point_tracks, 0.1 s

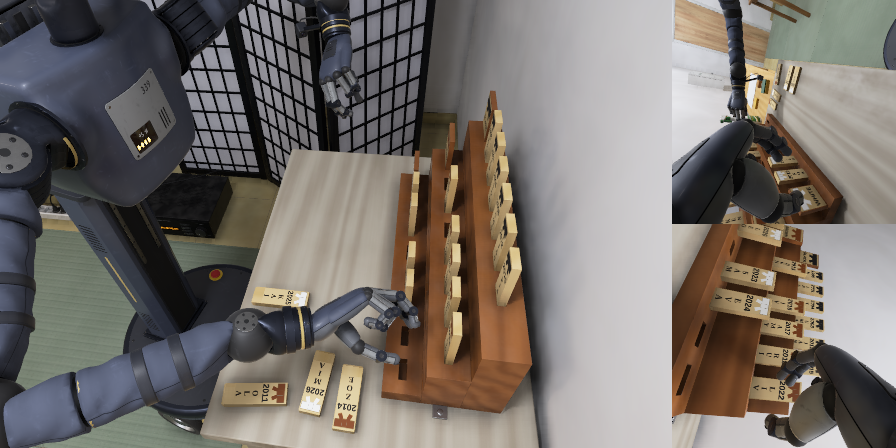R 95 169 682, 86 51 0, 48 -82 30, 43, tips 15 18 124, 24 76 125, 6 76 126, -10 41 66, -21 40 59. L 34 -259 998, 52 72 46, 45 -69 57, 44, tips 15 -17 124, 24 -76 125, 7 -76 125, -9 -40 66, -21 -39 59. Base. Camera 1585, -5 -65 -76
0: (329.4, 296.6, 0.683)
1: (389.8, 357.2, 0.673)
2: (408.8, 318.7, 0.692)
3: (0.015, 0.018, 0.124)
4: (0.024, 0.076, 0.125)
5: (0.006, 0.076, 0.126)
6: (-0.010, 0.041, 0.066)
7: (-0.021, 0.040, 0.059)
10: (320.9, 54.0, 0.943)
11: (356.9, 95.4, 1.016)
12: (344.1, 111.5, 0.980)
13: (0.015, -0.017, 0.124)
14: (0.024, -0.076, 0.125)
15: (0.007, -0.076, 0.125)
16: (-0.009, -0.040, 0.066)
17: (-0.021, -0.039, 0.059)
base: (0.000, 0.000, 0.000)

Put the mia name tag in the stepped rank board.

0: (321.4, 293.6, 0.679)
1: (374.0, 359.4, 0.680)
2: (397.8, 323.4, 0.692)
3: (0.015, 0.017, 0.124)
6: (-0.010, 0.040, 0.066)
7: (-0.021, 0.039, 0.059)
10: (320.9, 54.0, 0.943)
11: (356.9, 95.4, 1.016)
12: (344.1, 111.4, 0.980)
16: (-0.009, -0.040, 0.065)
